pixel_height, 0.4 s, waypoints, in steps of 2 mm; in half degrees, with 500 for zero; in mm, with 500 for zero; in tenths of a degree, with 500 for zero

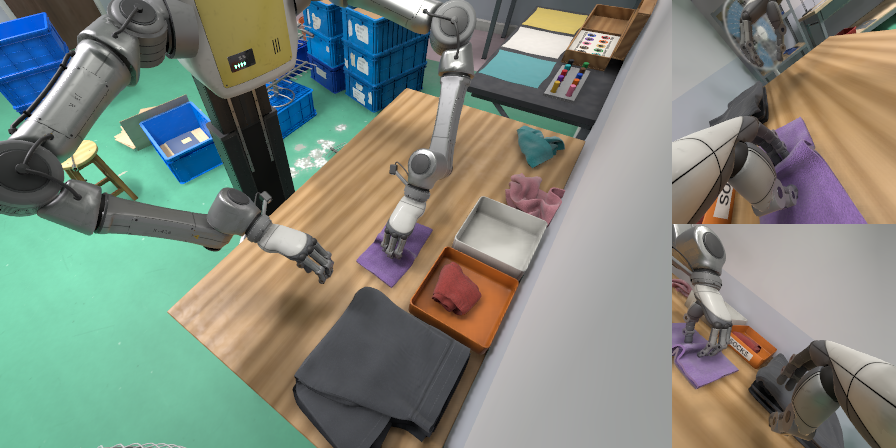R -91 676 415, 36 92 -17, 83 -39 -40, 39, tips 14 23 134, 25 79 136, 7 79 136, -11 79 132. L 109 780 551, -1 100 -3, 54 3 84, 37, tips 15 -27 133, 25 -79 135, 6 -81 135, -11 -80 131. Base. Camera 1601, -5 78 63, 100 7 0

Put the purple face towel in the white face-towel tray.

R316267463500500500501t501500500 L395242410500501500491t500492499i500505500m500504499r500505500
